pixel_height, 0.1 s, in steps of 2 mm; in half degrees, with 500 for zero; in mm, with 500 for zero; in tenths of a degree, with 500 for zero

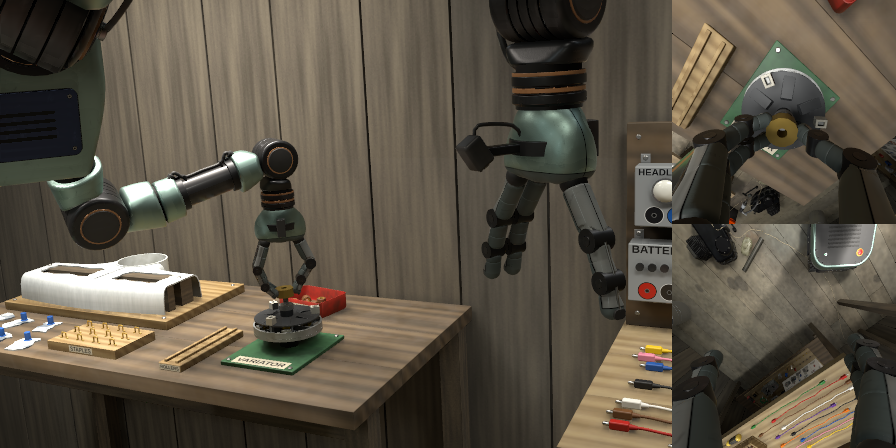R 171 202 670, 0 100 0, -39 0 92, 126, tips 0 -75 146, 12 74 147, -12 74 147. L -121 406 1408, 0 100 0, 99 0 13, 23, tips 0 20 145, 12 -20 146, -12 -20 146. Base. Camera 1323, -1 21 98, 100 7 0

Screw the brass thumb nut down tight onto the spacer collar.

R551278560 L285288456500500500485t500473487i500521492m500521492
